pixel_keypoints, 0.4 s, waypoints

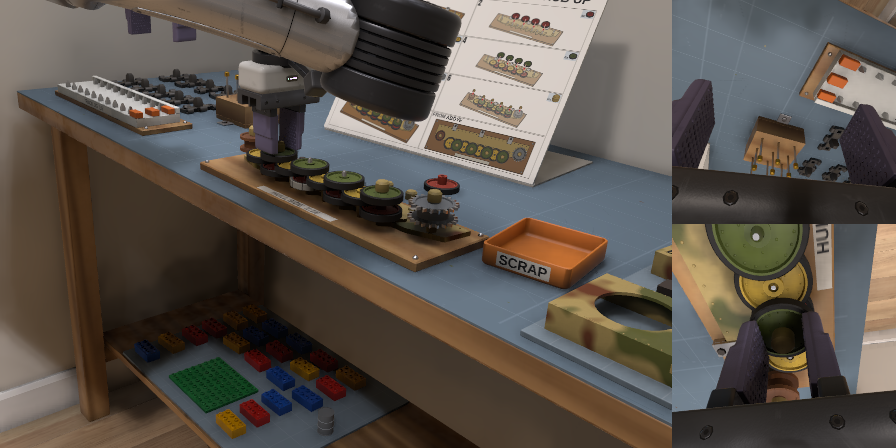R -76 -111 969, -4 93 37, -76 21 -62, 28. L -266 -297 1112, -4 93 37, -79 -26 56, 94. Base. Camera 323, 4 -93 -37

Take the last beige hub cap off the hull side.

R443237500451371494433376506 L322111500 B500500500
